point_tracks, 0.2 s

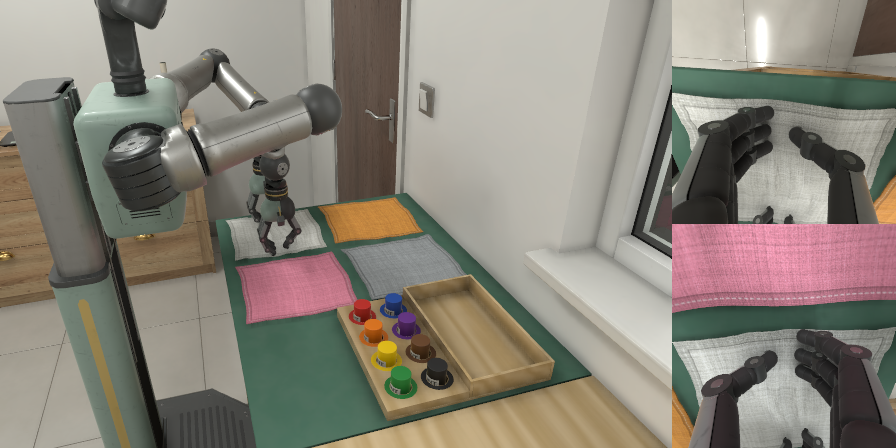R -153 58 1424, 1 89 46, -96 13 -24, 18, tips 0 -16 141, 23 23 146, 0 20 145, -23 19 145. L -209 -23 1585, 2 88 47, 96 -14 22, 19, tips 0 15 141, 23 -20 145, 0 -22 145, -23 -20 144. Base. Camera 721, -2 -89 -46
0: (276.5, 204.6, 1.369)
1: (286.1, 243.1, 1.429)
2: (272.3, 245.1, 1.420)
3: (0.000, -0.016, 0.141)
4: (0.023, 0.023, 0.146)
5: (0.000, 0.020, 0.145)
6: (-0.023, 0.019, 0.145)
10: (263.2, 179.1, 1.529)
11: (272.8, 214.5, 1.589)
12: (260.1, 216.3, 1.580)
13: (0.000, 0.015, 0.141)
14: (0.023, -0.020, 0.145)
15: (0.000, -0.022, 0.145)
16: (-0.023, -0.020, 0.144)
base: (0.000, 0.000, 0.000)

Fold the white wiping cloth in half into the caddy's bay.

0: (276.9, 205.0, 1.370)
1: (285.6, 243.5, 1.429)
2: (273.9, 245.3, 1.421)
3: (0.000, -0.017, 0.143)
4: (0.023, 0.020, 0.145)
5: (0.000, 0.019, 0.145)
6: (-0.023, 0.019, 0.146)
10: (263.5, 179.5, 1.530)
11: (272.3, 215.0, 1.589)
12: (261.6, 216.5, 1.582)
13: (0.000, 0.017, 0.142)
14: (0.023, -0.019, 0.145)
15: (0.000, -0.020, 0.145)
16: (-0.023, -0.020, 0.145)
